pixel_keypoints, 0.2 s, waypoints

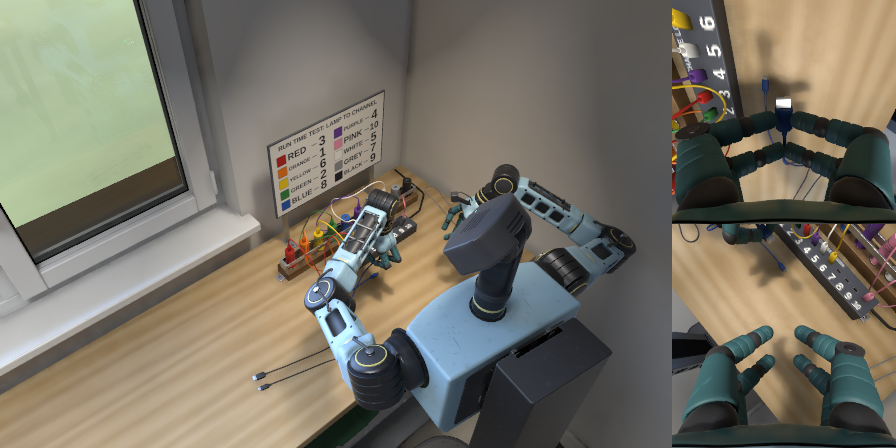R 324 26 1559, -49 62 61, -1 -70 71, 21, tips 19 -19 131, 19 19 131, -19 18 131, -19 -18 131. L 121 108 1578, 1 72 70, 64 53 -55, 10, tips 19 13 108, 19 -13 108, -19 -6 109, -19 7 109. Base. Camera 1294, -2 -71 -70

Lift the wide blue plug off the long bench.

R642471500615518502613507498t500500500i500500500m500500500r500500500 L543511500544558502539553498t500499500i500502499m500505497r500495497 B500500525
